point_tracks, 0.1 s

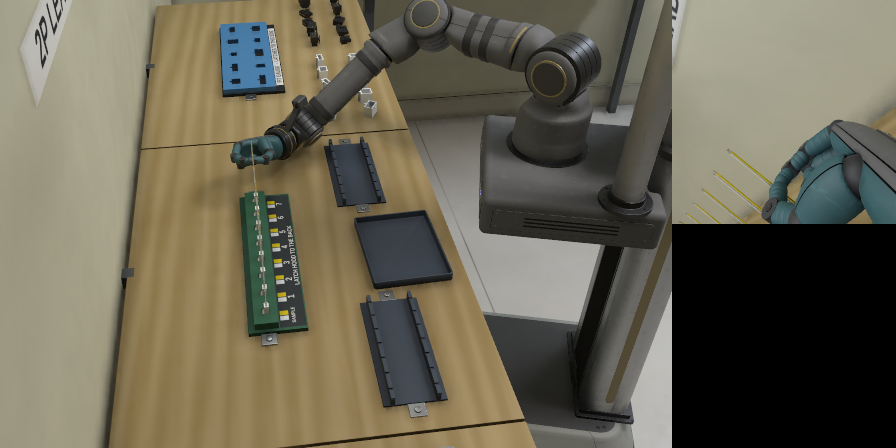R -144 -103 1314, 13 48 -87, -99 8 -11, 0, tips 16 34 91, 16 42 92, 5 38 53. Base. Camera 1647, 0 -78 -63
0: (249.0, 137.0, 1.418)
1: (257.2, 162.9, 1.315)
2: (245.5, 163.7, 1.313)
3: (0.016, 0.034, 0.091)
4: (0.016, 0.042, 0.092)
5: (0.005, 0.038, 0.053)
base: (0.000, 0.000, 0.000)

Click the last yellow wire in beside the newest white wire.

0: (248.9, 136.7, 1.419)
1: (257.1, 162.4, 1.315)
2: (245.4, 163.2, 1.313)
3: (0.016, 0.032, 0.091)
4: (0.016, 0.044, 0.092)
